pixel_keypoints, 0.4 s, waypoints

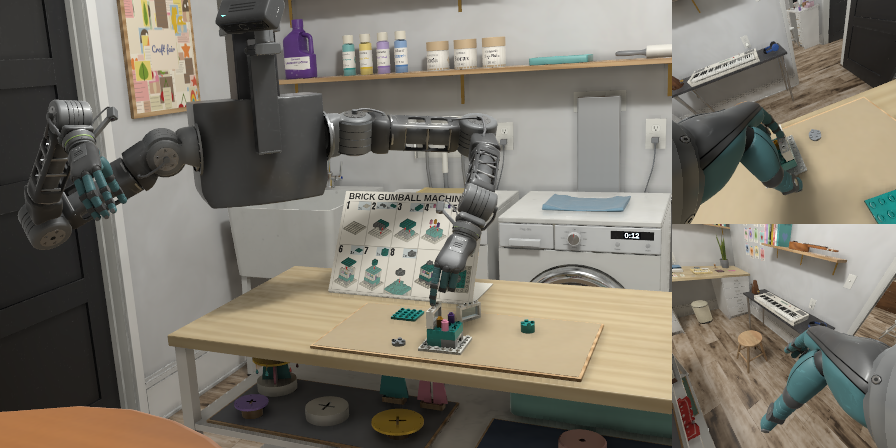R -439 -41 1512, 48 85 21, 6 21 -98, 96, tips 15 -12 123, 21 106 124, 4 106 125, -13 107 122. L 232 155 1706, -16 91 38, 41 -29 86, 47, tips 15 -4 125, 15 -89 125, 7 -43 74, -10 -40 66. Base. Camera 645, -7 -97 -21

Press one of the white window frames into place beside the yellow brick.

R248390500 L612540506606603508596621505t500500500i500500500m500500499r500500500 B500500500
